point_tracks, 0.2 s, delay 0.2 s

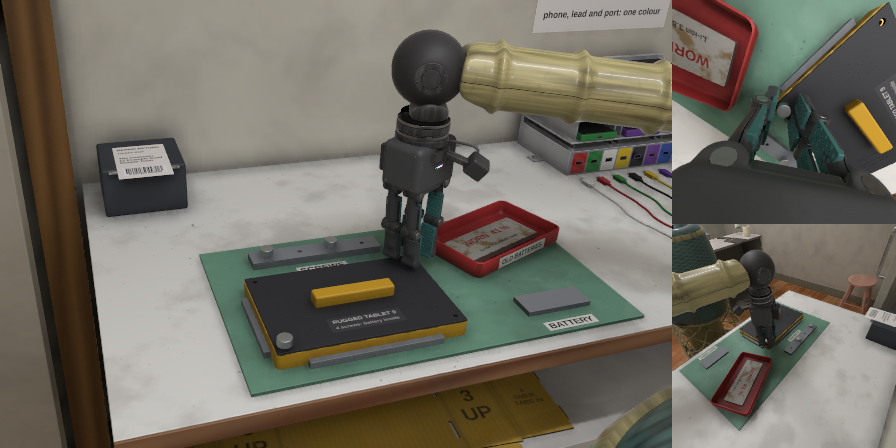R 96 25 941, -5 88 47, -65 33 -68, 24. Camera 513, 5 -88 -47
0: (418.6, 157.0, 0.884)
1: (419.0, 236.7, 0.956)
2: (399.2, 248.6, 0.926)

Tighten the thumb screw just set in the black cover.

0: (418.7, 157.1, 0.885)
1: (416.0, 239.1, 0.951)
2: (402.6, 246.3, 0.932)
